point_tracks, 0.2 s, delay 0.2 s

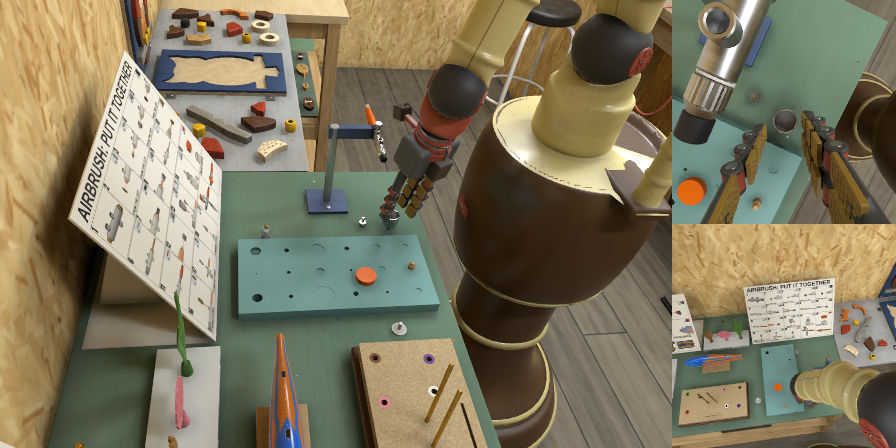R 114 -31 995, -22 58 78, 82 -33 47, 40. Base. Camera 713, 10 -73 -68
0: (419.2, 162.4, 0.901)
1: (384.6, 211.5, 0.981)
2: (409.3, 201.2, 1.009)
base: (0.000, 0.000, 0.000)

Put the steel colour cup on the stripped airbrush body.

0: (417.9, 167.8, 0.913)
1: (383.8, 215.9, 0.992)
2: (408.3, 205.6, 1.021)
